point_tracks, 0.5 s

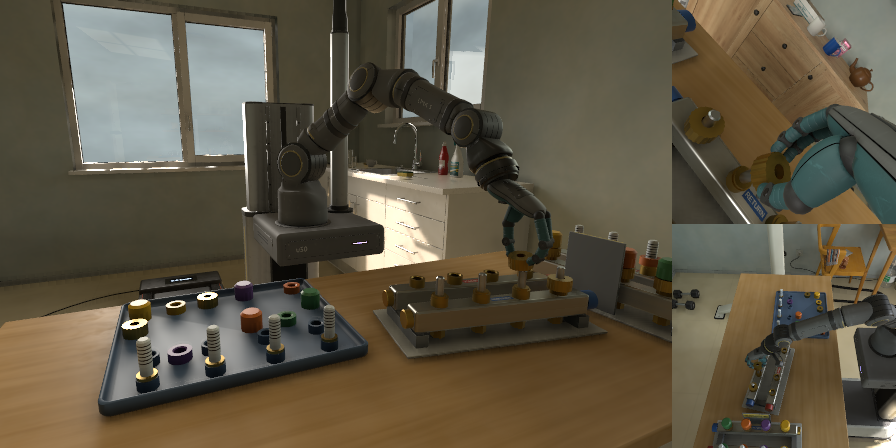R 288 46 610, 0 98 22, 40 20 -89, 29, tips 11 18 104, 20 58 105, 5 61 105. Base. Camera 307, 0 -98 -21
0: (530.4, 174.7, 0.584)
1: (509.3, 248.7, 0.632)
2: (535.4, 257.1, 0.588)
3: (0.011, 0.018, 0.104)
4: (0.020, 0.058, 0.105)
5: (0.005, 0.061, 0.105)
base: (0.000, 0.000, 0.000)

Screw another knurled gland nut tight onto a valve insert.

0: (533.6, 177.3, 0.586)
1: (516.4, 252.3, 0.626)
2: (534.7, 258.1, 0.596)
3: (0.012, 0.034, 0.100)
4: (0.019, 0.052, 0.103)
5: (0.005, 0.052, 0.102)
